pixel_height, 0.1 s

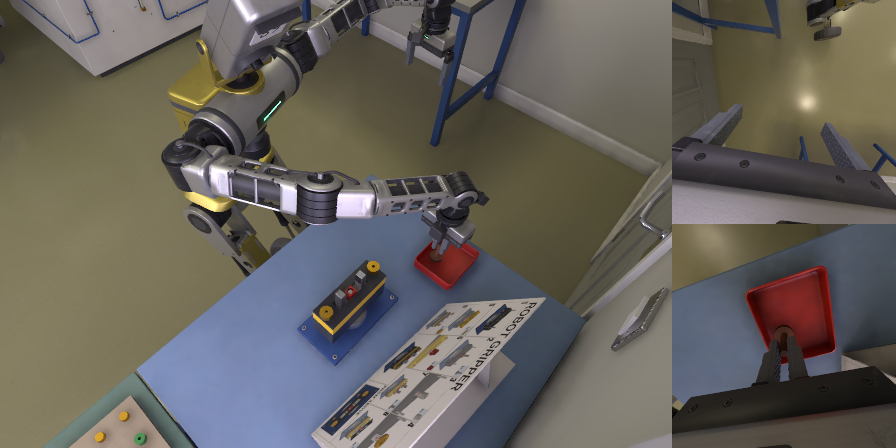R 252 899 577, 0 100 0, 68 0 -73, 11. L 244 733 1035, 0 100 0, -65 0 76, 110. Base. Camera 965, 0 81 58, 100 0 0

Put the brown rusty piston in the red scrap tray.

R438247058500500500495 L425069232 B500500500
